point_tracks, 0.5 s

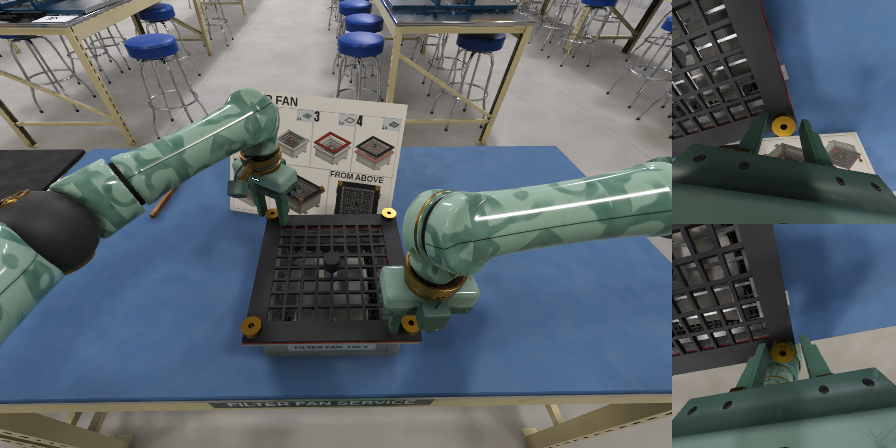R 114 150 444, 0 69 72, 100 -3 3, 44. L -129 -20 607, -1 69 72, -87 -36 34, 44. Base. Head 0 46. Camera 551, 0 -69 -72
0: (429.0, 278.3, 0.358)
1: (389.6, 323.5, 0.443)
2: (431.9, 321.9, 0.445)
10: (262.1, 164.6, 0.520)
11: (259.9, 208.0, 0.617)
12: (284.9, 218.9, 0.596)
base: (0.000, 0.000, 0.000)
head: (0.001, 0.804)

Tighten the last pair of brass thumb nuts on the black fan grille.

0: (427.9, 278.4, 0.358)
1: (407.0, 343.4, 0.423)
2: (413.4, 304.7, 0.465)
10: (261.6, 164.7, 0.520)
11: (258.0, 220.8, 0.592)
12: (285.1, 206.9, 0.620)
